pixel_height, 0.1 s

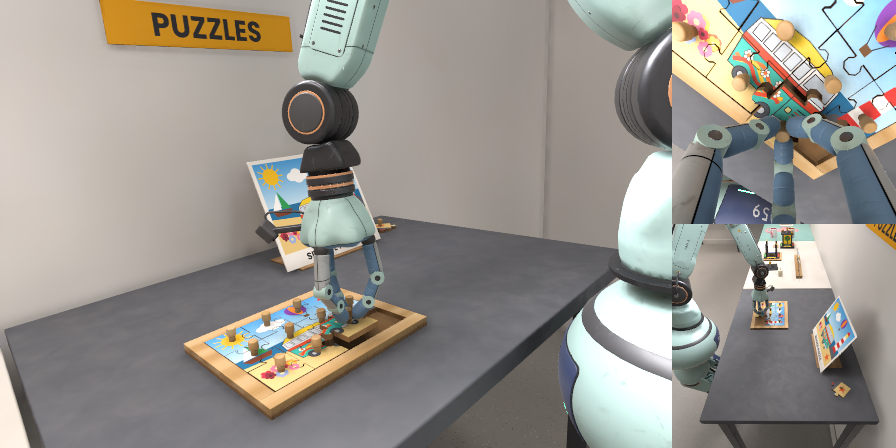R -5 241 526, 5 100 -8, 54 4 84, 8, tips 0 -13 146, 10 5 146, -11 6 146. Base. Camera 292, -2 23 97, 100 8 0

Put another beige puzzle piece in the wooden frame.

R347310046499500500492t500506497i490495495m509495495 B500500500
